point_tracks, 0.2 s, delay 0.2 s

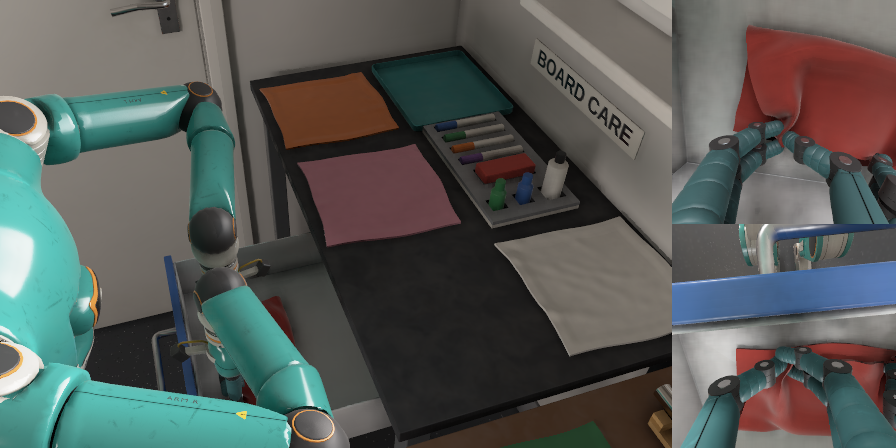R -166 267 1064, -3 73 68, -26 -66 70, 0, tips 0 -5 143, 12 -1 142, -12 9 146. L -184 180 1158, 1 73 69, 41 62 -66, 0, tips 0 6 143, 12 -9 146, -12 -7 145. Base. Camera 1622, -1 -73 -68
0: (226.6, 342.8, 0.983)
1: (233.3, 393.2, 1.057)
2: (231.5, 382.8, 1.071)
3: (0.000, -0.005, 0.143)
4: (0.012, -0.001, 0.142)
5: (-0.012, 0.009, 0.146)
10: (221.3, 280.0, 1.076)
11: (232.0, 329.7, 1.151)
12: (228.4, 321.4, 1.165)
13: (0.000, 0.006, 0.143)
14: (0.012, -0.009, 0.146)
15: (-0.012, -0.007, 0.145)
base: (0.000, 0.000, 0.000)

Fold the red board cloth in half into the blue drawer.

0: (227.0, 344.2, 0.981)
1: (233.7, 394.6, 1.056)
2: (231.8, 384.2, 1.070)
3: (0.000, -0.004, 0.143)
4: (0.012, 0.005, 0.145)
5: (-0.012, 0.005, 0.145)
10: (220.6, 278.7, 1.077)
11: (231.2, 328.4, 1.153)
12: (227.7, 320.2, 1.167)
13: (0.000, -0.002, 0.139)
14: (0.012, 0.000, 0.142)
15: (-0.012, 0.000, 0.142)
